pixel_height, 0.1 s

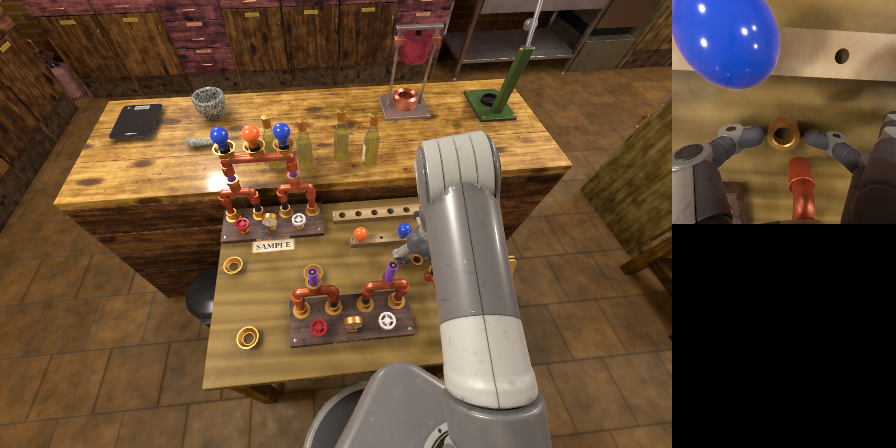R 271 916 484, 1 100 0, 100 -1 10, 48, tips 0 -36 157, 30 125 157, 0 35 160, -30 125 157. Base. Head 32 55. Camera 922, 0 82 57, 100 0 0

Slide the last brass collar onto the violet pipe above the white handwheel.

R415260005500500500495t500503500i500500499m500496500r500500500 B500500500 E499500
